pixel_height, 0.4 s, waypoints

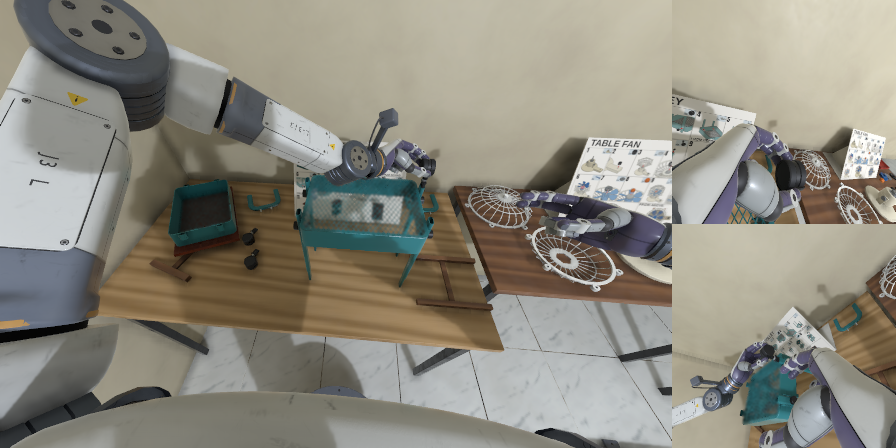R 359 277 269, -100 0 8, 8 34 94, 79, tips 15 0 124, 24 93 125, 6 94 126, -10 40 66, -22 39 60. L 209 315 454, 90 43 -6, -7 1 -100, 34, tips 15 -22 124, 24 -70 125, 6 -72 125, -10 -43 56, -22 -42 51. Base. Head 5 49. Camera 677, 0 76 65, 100 0 0

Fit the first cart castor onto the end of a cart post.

R544210400500500500501t500499500i500500500m500501500r500500500l500500500 L421168354500500500485t504464487i498518495m501518493r500501500l500500500 B500500500 E500500
